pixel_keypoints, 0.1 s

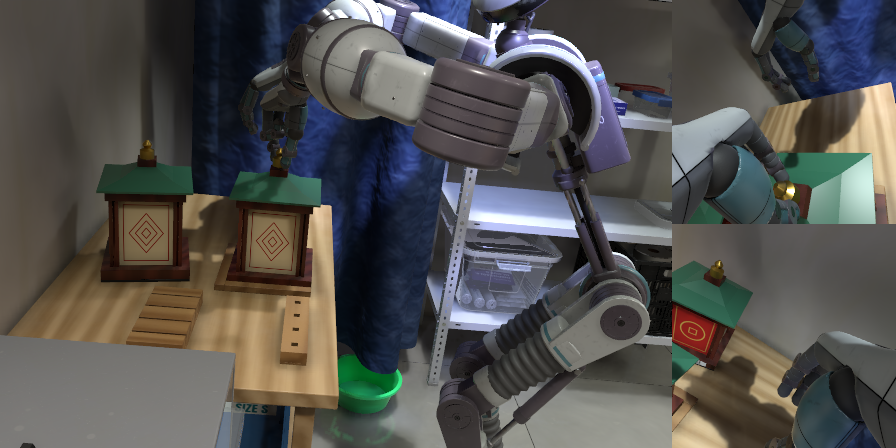R -155 -226 1533, -10 93 35, -100 -8 -5, 52, tips 21 22 153, 30 94 155, 6 94 154. L -112 -138 1320, -11 92 37, 59 36 -72, 10, tips 21 -37 153, 23 -80 155, 9 -55 79. Base. Camera 1410, 10 -93 -35

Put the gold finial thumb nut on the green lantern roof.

R436276500449356500415352500t500500500i500500500m500500500 L449308500447398503441394497t501490498i501508498m500500501 B500500500
